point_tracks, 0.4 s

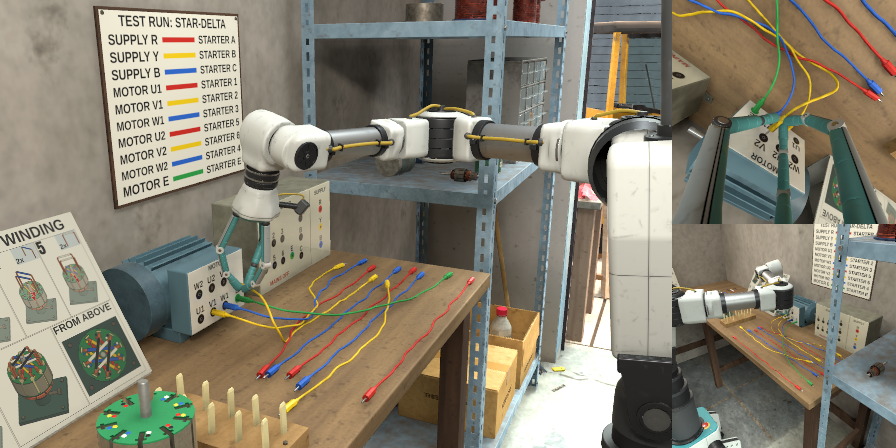R -172 115 1209, -20 91 37, -32 30 -90, 5, tips 0 -15 199, 4 3 197, -7 3 198. Base. Camera 533, -1 -96 -27
0: (252.2, 226.4, 1.165)
1: (245.6, 282.4, 1.221)
2: (239.5, 287.6, 1.198)
3: (0.000, -0.015, 0.199)
4: (0.004, 0.003, 0.197)
5: (-0.007, 0.003, 0.198)
base: (0.000, 0.000, 0.000)

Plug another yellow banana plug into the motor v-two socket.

0: (247.0, 225.7, 1.172)
1: (240.6, 281.2, 1.229)
2: (234.6, 287.3, 1.202)
3: (0.001, 0.006, 0.191)
4: (-0.007, -0.015, 0.189)
5: (0.001, -0.010, 0.193)
